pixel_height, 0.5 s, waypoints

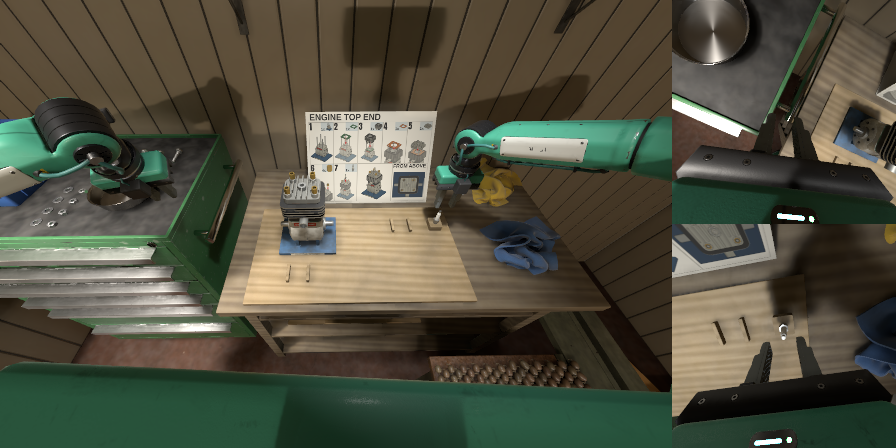R 322 521 510, 0 100 0, 100 0 4, 34. L -380 375 396, -12 91 39, 96 0 29, 23. Base. Head 2 50. Camera 640, 0 77 64, 100 0 0

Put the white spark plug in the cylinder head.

R435220039500503500500 L163192265500500500500 B500500500
